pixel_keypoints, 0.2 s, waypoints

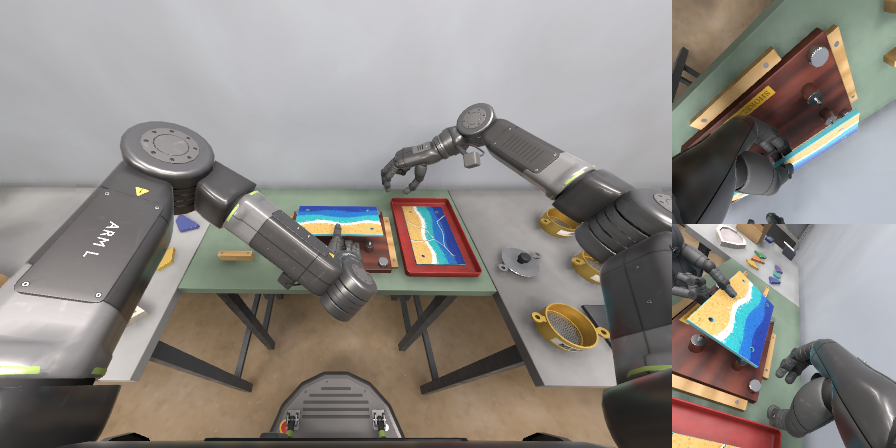R 171 -99 618, -15 64 76, -97 -23 1, 36, tips 15 22 124, 24 72 126, 6 73 125, -10 40 66, -21 39 60. L 5 11 551, 1 -80 60, 0 -60 -80, 2, tips 15 -46 122, 23 -63 125, 6 -63 124, -10 -43 56, -22 -42 51. Base. Head 0 46. Camera 526, 0 -66 -75

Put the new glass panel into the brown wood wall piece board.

R579388499t500499499i500500500m500500500r500500500l500500500 L501578519501507521501512510t502478488i499511497m500510496r500500500l501500501 B500500500
